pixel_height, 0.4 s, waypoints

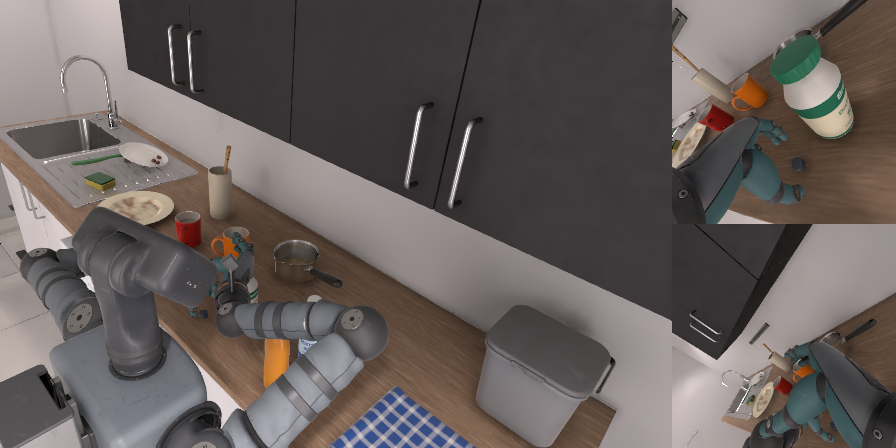R -208 571 832, -75 3 66, 66 0 75, 96, tips 15 -12 123, 21 106 124, 4 106 125, -13 106 121, -28 104 102. L -276 823 945, 0 100 0, -30 0 -95, 72, tips 15 -3 124, 23 -90 125, 6 -90 125, -10 -41 66, -21 -39 60. Camera 872, 5 51 86, 100 -9 0

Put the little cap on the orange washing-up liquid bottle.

R214247301t500499501i500501500m500501500r500500500l500501499 L202310020499500500470t500485500i500513500m500513500r500500499l500500500
